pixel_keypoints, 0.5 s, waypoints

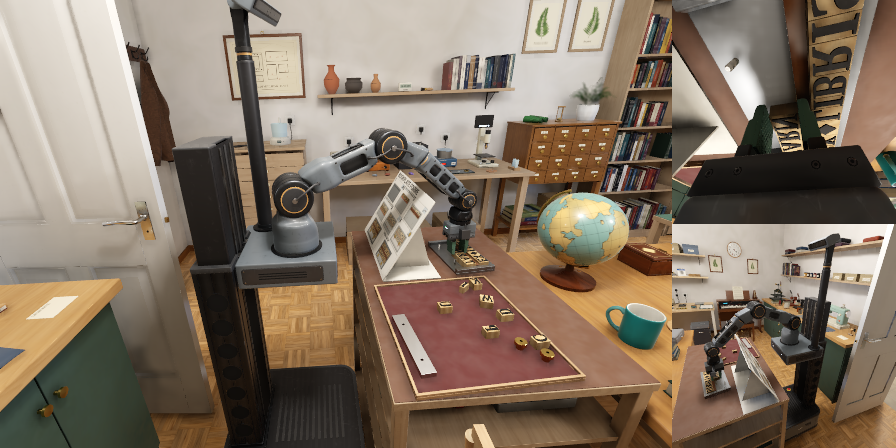R 434 89 1156, 4 93 37, 99 -10 13, 33. Base. Camera 574, -3 -93 -38

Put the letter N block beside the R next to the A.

R622491501610538500628535502 B500500500
